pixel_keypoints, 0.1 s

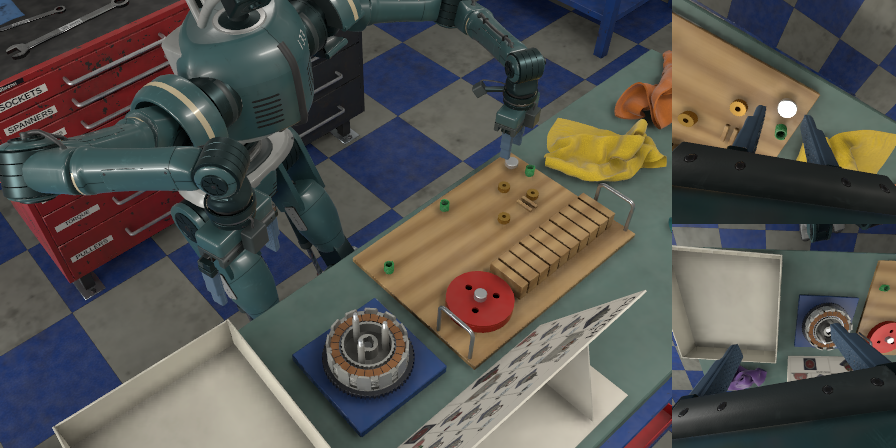R -133 66 1086, 6 66 75, 59 -63 51, 110. L 381 -169 1593, 5 68 73, 58 -61 54, 45. Base. Camera 2032, -6 -66 -74

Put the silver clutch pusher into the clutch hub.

R397484500 L681318503681371503667395504 B500500500
